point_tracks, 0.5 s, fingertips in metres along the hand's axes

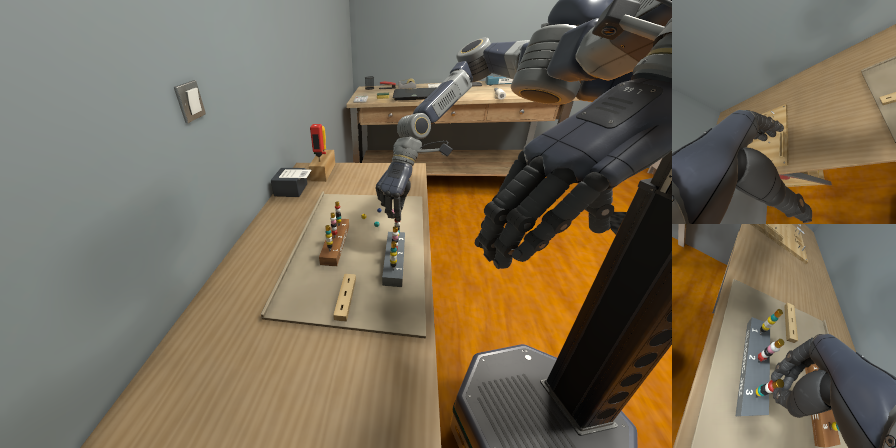R 169 -27 894, 7 83 55, -58 48 -66, 2, tips 13 37 124, 25 56 126, 6 53 124, -10 41 58, -21 40 53. L 204 7 316, 8 83 55, 98 -15 8, 96, tips 15 12 123, 21 -106 124, 4 -106 125, -13 -107 122, -28 -104 102. Base. Camera 1402, -8 -83 -55
0: (397.5, 173.4, 0.828)
1: (397.8, 211.3, 0.901)
2: (394.2, 215.0, 0.887)
3 thumb: (0.013, 0.037, 0.124)
4 index: (0.025, 0.056, 0.126)
5 middle: (0.006, 0.053, 0.124)
6 ring: (-0.010, 0.041, 0.058)
7 little: (-0.021, 0.040, 0.053)
10: (585.3, 102.9, 0.250)
11: (598.2, 221.2, 0.321)
12: (487.6, 239.7, 0.311)
13 thumb: (0.015, 0.012, 0.123)
14 index: (0.021, -0.106, 0.124)
15 middle: (0.004, -0.106, 0.125)
16 ring: (-0.013, -0.107, 0.122)
17 little: (-0.028, -0.104, 0.102)
base: (0.000, 0.000, 0.000)

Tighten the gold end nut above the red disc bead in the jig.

0: (398.4, 173.4, 0.826)
1: (399.9, 212.4, 0.895)
2: (393.8, 214.4, 0.889)
3 thumb: (0.018, 0.046, 0.122)
4 index: (0.022, 0.047, 0.123)
5 middle: (0.006, 0.052, 0.124)
6 ring: (-0.010, 0.043, 0.056)
7 little: (-0.021, 0.041, 0.051)
10: (585.3, 102.4, 0.250)
11: (598.3, 220.7, 0.321)
12: (487.7, 239.3, 0.311)
